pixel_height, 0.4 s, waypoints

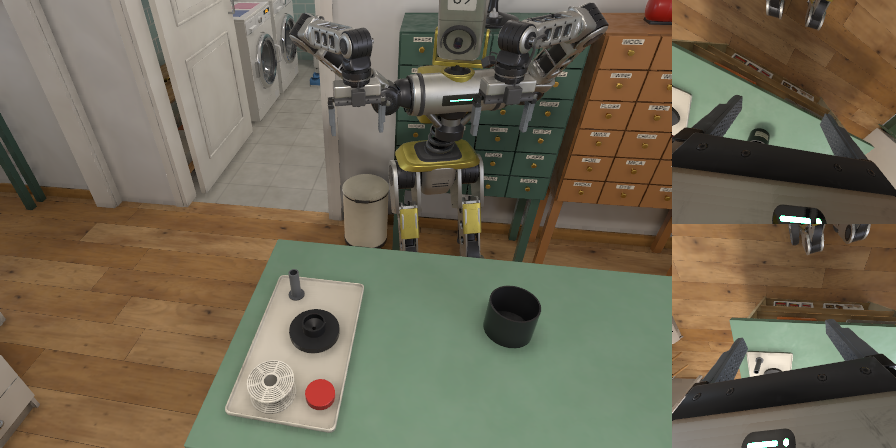R 32 509 1041, 0 100 0, 100 0 8, 110. L 370 494 983, 0 100 0, 100 0 8, 110. Base. Camera 816, -3 62 79, 100 4 0

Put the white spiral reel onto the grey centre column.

R356128306 L497127322 B500500379
